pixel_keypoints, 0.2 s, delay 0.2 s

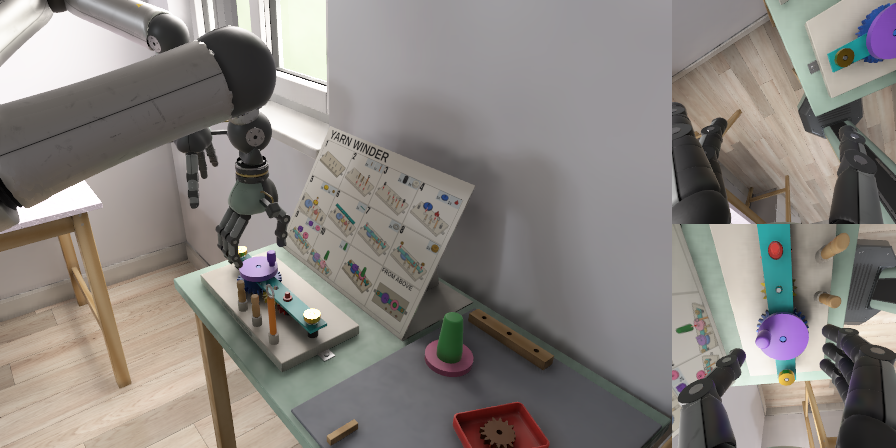R -154 45 1006, -2 89 46, -80 26 -53, 90, tips 0 -55 145, 23 51 147, 0 53 147, -23 51 147. L -294 -83 1113, 0 88 47, 9 47 -88, 126, tips 0 76 145, 23 -103 129, 0 -74 147, -23 -102 129. Base. Camera 1422, -1 -88 -47

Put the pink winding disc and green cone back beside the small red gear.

R436438452468518449409536462t500499500i500503500m500502500r500503500 L356361499358463500368422500t500500500i500500500m500500500r500500500 B500500500
